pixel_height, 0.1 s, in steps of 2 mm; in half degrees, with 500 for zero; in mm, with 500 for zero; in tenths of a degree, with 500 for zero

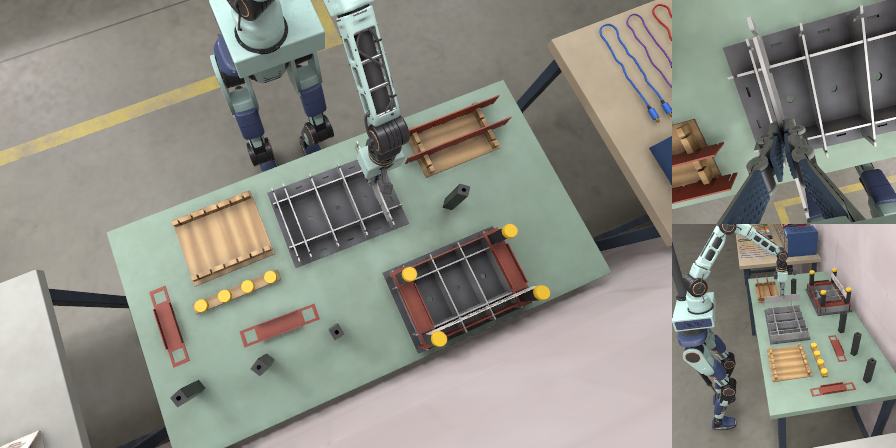R 120 1051 365, 0 100 0, -93 0 -38, 3. Base. Camera 2031, 2 98 22, 100 -2 0

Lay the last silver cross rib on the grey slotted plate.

R387175480500500499497
